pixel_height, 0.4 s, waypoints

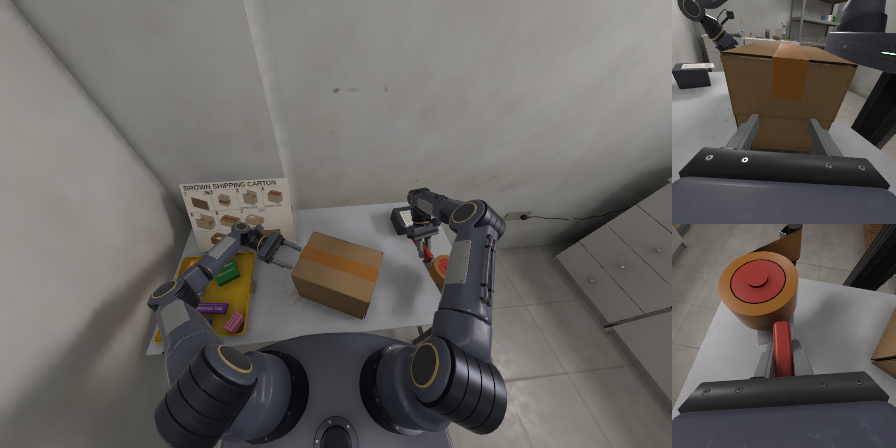R 348 768 444, 17 75 -64, -93 -9 -35, 22. L -160 748 417, 92 21 -34, -35 0 -94, 71. Base. Camera 865, 0 79 61, 100 0 0

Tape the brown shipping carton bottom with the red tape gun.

R423254085499503494478 L293256116500500500500 B500500500
